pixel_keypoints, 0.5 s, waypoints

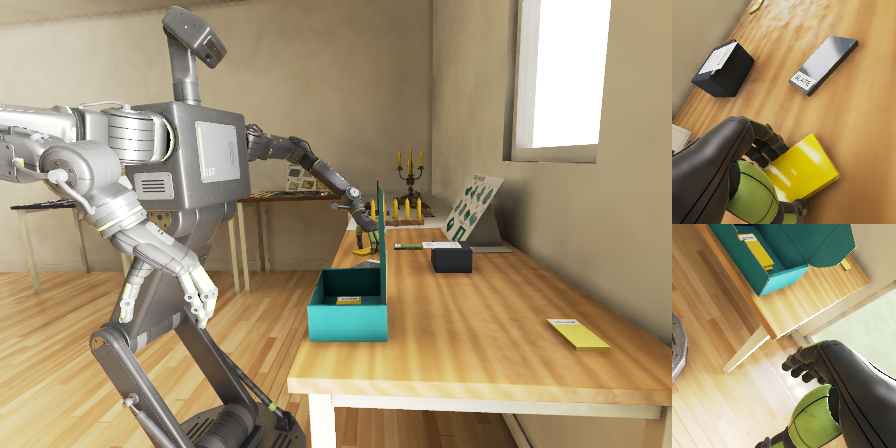R -247 130 505, -14 98 13, 94 9 32, 83, tips 15 -3 125, 21 96 126, 4 96 125, -13 96 122, -27 97 106. L 119 97 1342, 4 98 18, -60 -12 79, 53, tips 16 -15 124, 21 -83 125, 4 -83 125, -12 -82 122, -27 -80 110. Base. Camera 360, -4 -98 -18

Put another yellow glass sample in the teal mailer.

R336511500292631502367631499t500501500i500500500r500500500l500499500 L529477496524521491534524500t500483497i500508500m500508500r500501500l499502499 B500500500
